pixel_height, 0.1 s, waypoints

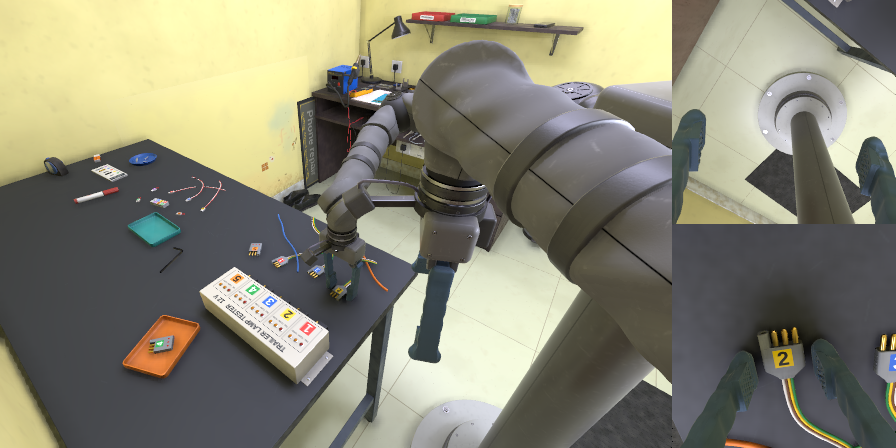R 10 613 555, 0 100 0, -77 0 63, 46. L 112 337 276, 0 100 0, 20 0 98, 124. Camera 629, 0 60 80, 100 1 0

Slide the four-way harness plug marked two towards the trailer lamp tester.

R341287014500500500460 L424303292
